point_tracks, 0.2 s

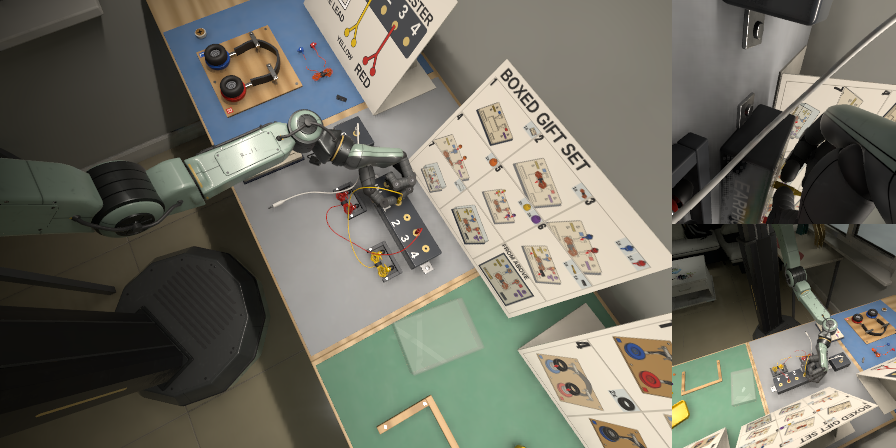R 144 -48 745, 47 87 15, 86 -49 15, 0, tips 22 42 128, 25 69 130, 8 53 83, -14 50 75. Camera 1532, 0 -29 -96
0: (375.4, 153.2, 0.727)
1: (396.1, 203.9, 0.744)
2: (403.5, 199.5, 0.747)
3: (0.022, 0.042, 0.128)
4: (0.025, 0.069, 0.130)
5: (0.008, 0.053, 0.083)
6: (-0.014, 0.050, 0.075)

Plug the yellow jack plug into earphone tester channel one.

0: (375.5, 152.7, 0.727)
1: (394.3, 204.5, 0.742)
2: (405.6, 198.0, 0.747)
3: (0.022, 0.035, 0.129)
4: (0.023, 0.077, 0.131)
5: (0.008, 0.052, 0.089)
6: (-0.014, 0.048, 0.080)
